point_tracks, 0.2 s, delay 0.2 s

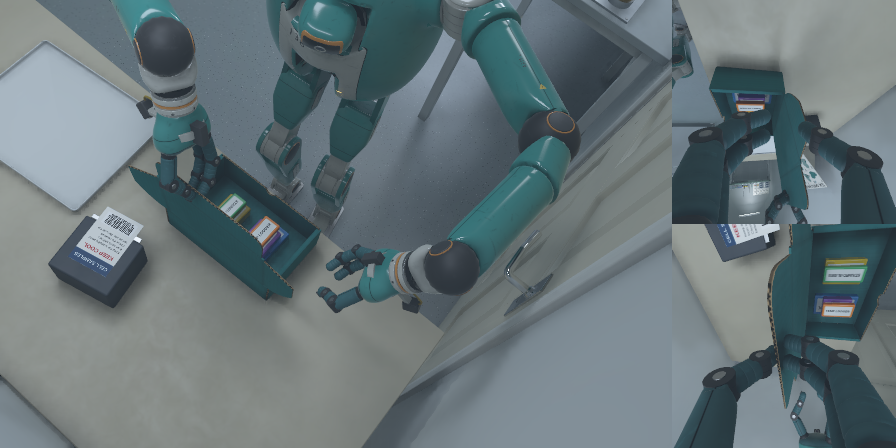R -217 -53 920, -1 73 69, 56 -57 61, 0, tips 0 -9 145, 12 7 146, -12 5 145. L -6 91 967, -68 14 72, -45 69 -56, 28, tips 0 23 145, 12 -22 147, -12 -22 147. Base. Camera 1963, 17 -42 -89
0: (179.1, 121.9, 0.838)
1: (187.9, 191.6, 0.914)
2: (197.1, 184.6, 0.926)
3: (0.000, -0.009, 0.145)
4: (0.012, 0.007, 0.146)
5: (-0.012, 0.005, 0.145)
10: (386.7, 273.9, 0.881)
11: (324.2, 291.1, 0.954)
12: (337.7, 268.8, 0.981)
13: (0.000, 0.023, 0.145)
14: (0.012, -0.022, 0.147)
15: (-0.012, -0.022, 0.147)
base: (0.000, 0.000, 0.000)

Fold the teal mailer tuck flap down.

0: (213.5, 103.2, 0.891)
1: (201.2, 180.1, 0.930)
2: (208.8, 176.9, 0.948)
3: (0.000, 0.011, 0.133)
4: (0.012, -0.011, 0.137)
5: (-0.012, -0.010, 0.138)
10: (386.7, 273.8, 0.881)
11: (324.1, 291.0, 0.954)
12: (337.7, 268.5, 0.981)
